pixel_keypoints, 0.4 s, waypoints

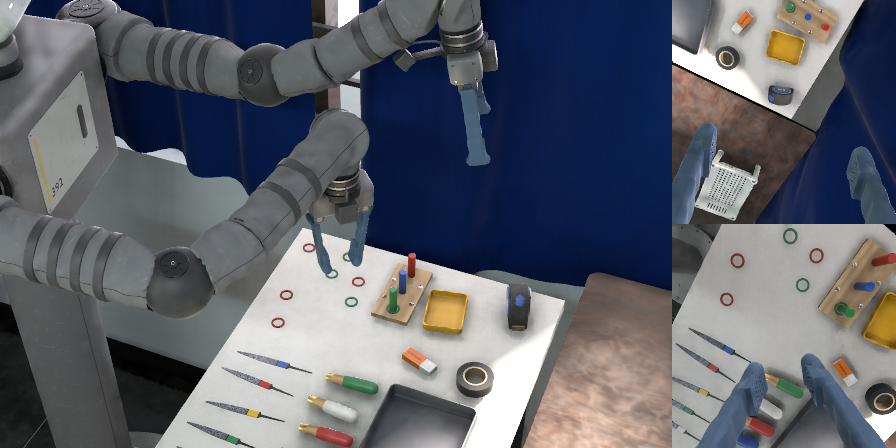R 7 56 1830, 1 74 67, 94 -23 24, 34. L 223 -144 1755, 22 77 60, 11 -63 77, 124. Camera 1458, -2 -74 -67

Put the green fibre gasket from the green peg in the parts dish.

R537469528525549530550549523 L629272497640333497640409496
